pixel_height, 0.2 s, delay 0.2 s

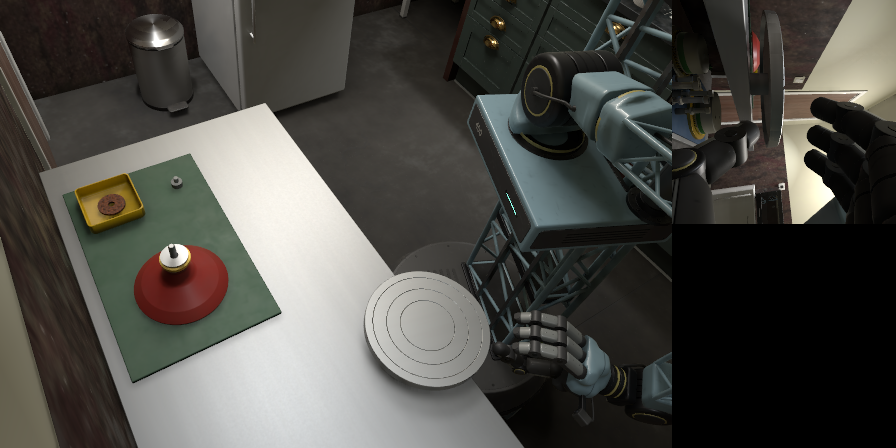R 399 861 410, -95 -20 26, 20 -98 -4, 48, tips 0 -37 176, 30 34 178, 0 34 178, -30 34 178. Camera 892, 7 79 61, 100 -8 0

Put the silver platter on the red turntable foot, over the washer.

R478323032501500501488t500510498i500494499m500494499r500494499
